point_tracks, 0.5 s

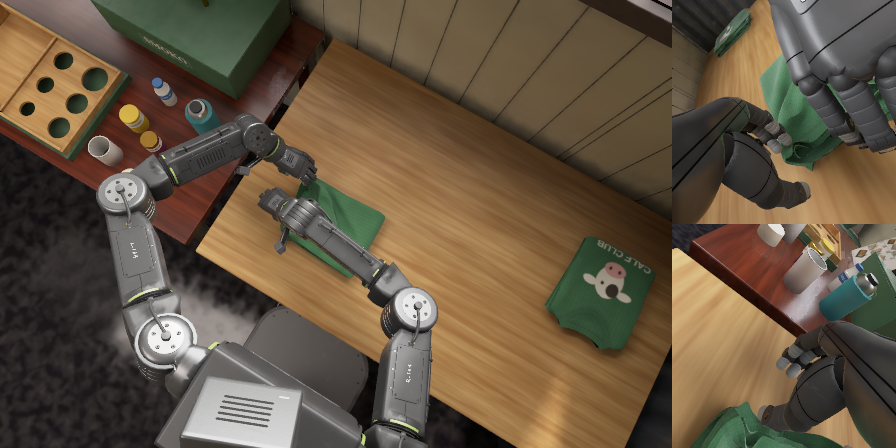R -150 -27 1212, 1 19 98, -78 -61 13, 39, tips 12 14 105, 18 65 105, 3 65 105, -11 65 102, -24 68 92. L -100 -118 1227, 1 19 98, -92 -38 8, 40, tips 12 -13 105, 18 -65 105, 3 -65 105, -11 -66 102, -23 -67 92. Base. Camera 1248, 0 -18 -98
0: (267.3, 200.6, 1.094)
1: (283.5, 219.2, 1.208)
2: (265.3, 204.6, 1.215)
3: (0.012, 0.014, 0.105)
4: (0.018, 0.065, 0.105)
5: (0.003, 0.065, 0.105)
6: (-0.011, 0.065, 0.102)
7: (-0.024, 0.068, 0.092)
10: (290.5, 161.1, 1.109)
11: (284.4, 171.6, 1.229)
12: (306.1, 180.6, 1.224)
13: (0.012, -0.013, 0.105)
14: (0.018, -0.065, 0.105)
15: (0.003, -0.065, 0.105)
16: (-0.011, -0.066, 0.102)
17: (-0.023, -0.067, 0.092)
base: (0.000, 0.000, 0.000)

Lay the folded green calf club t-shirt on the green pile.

0: (267.1, 200.1, 1.084)
1: (283.0, 218.5, 1.199)
2: (264.5, 203.7, 1.205)
7: (-0.023, 0.068, 0.092)
10: (290.8, 159.8, 1.099)
11: (283.7, 170.2, 1.219)
12: (305.8, 179.3, 1.215)
15: (0.003, -0.066, 0.105)
16: (-0.011, -0.065, 0.102)
